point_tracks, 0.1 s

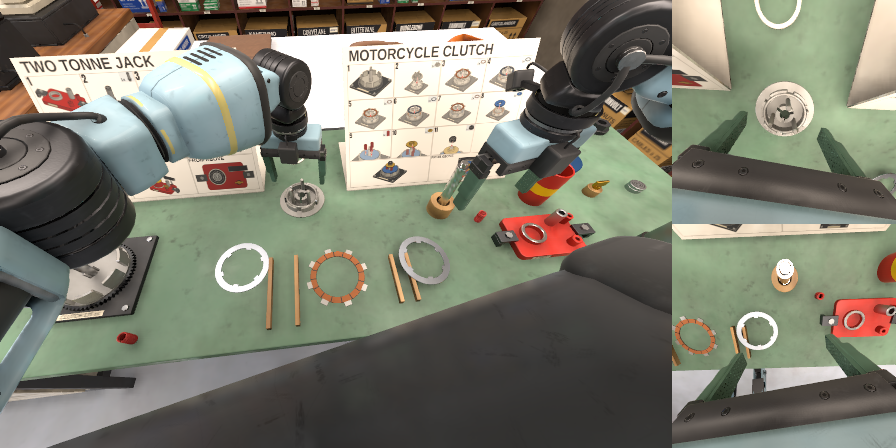R 254 -51 395, 0 56 83, 95 -25 17, 110. L -85 -106 552, -1 55 83, 100 6 -3, 98. Base. Camera 479, 0 -55 -83
0: (546.0, 125.0, 0.296)
1: (457.8, 200.9, 0.384)
2: (526.3, 182.6, 0.406)
10: (289.0, 128.9, 0.451)
11: (323.2, 177.0, 0.550)
12: (270.9, 174.0, 0.553)
base: (0.000, 0.000, 0.000)

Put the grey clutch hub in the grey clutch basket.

0: (546.0, 124.7, 0.296)
1: (457.6, 200.7, 0.384)
2: (526.2, 182.4, 0.406)
10: (289.7, 132.3, 0.457)
11: (323.5, 179.3, 0.555)
12: (271.7, 176.4, 0.559)
